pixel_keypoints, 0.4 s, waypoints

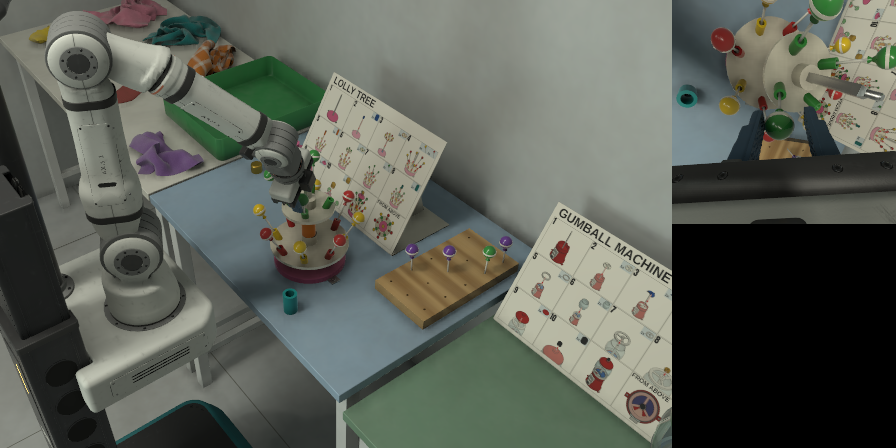R -73 -56 1557, 16 40 90, 34 -88 33, 40. Base. Camera 1191, 0 -77 -64

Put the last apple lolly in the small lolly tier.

R451414492458476491469435493
